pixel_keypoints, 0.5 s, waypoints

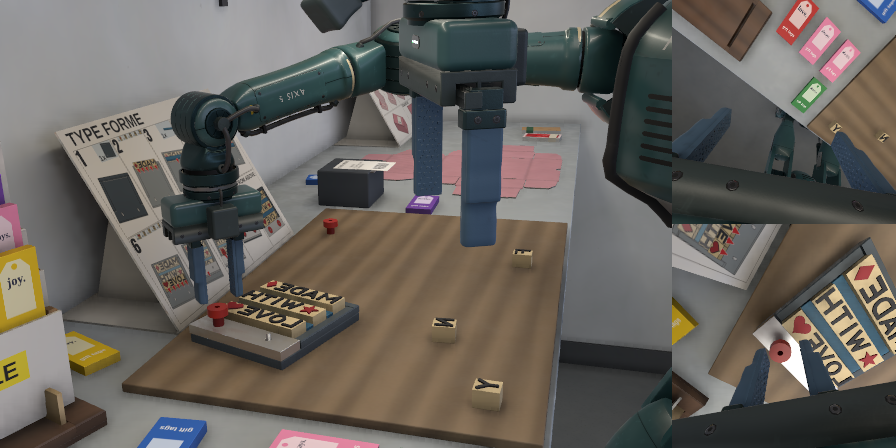R -144 80 934, 3 95 30, 88 -17 45, 34. L 78 -16 521, 3 95 30, -14 -30 95, 110. Base. Camera 430, -3 -95 -30

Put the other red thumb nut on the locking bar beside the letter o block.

R435399677429528662450511680 L614193500 B500500500
